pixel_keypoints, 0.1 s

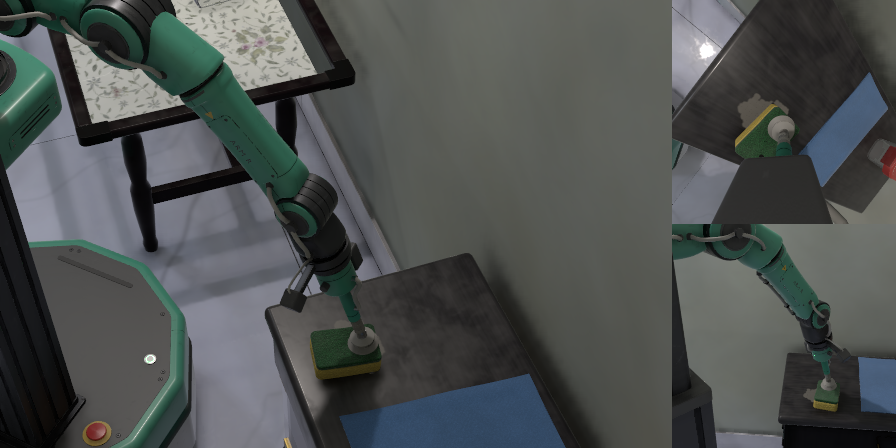R 44 175 1605, 30 73 61, 85 8 -52, 40. Camera 1870, 0 -67 -75

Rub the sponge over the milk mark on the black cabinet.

R527597499533678500569687500
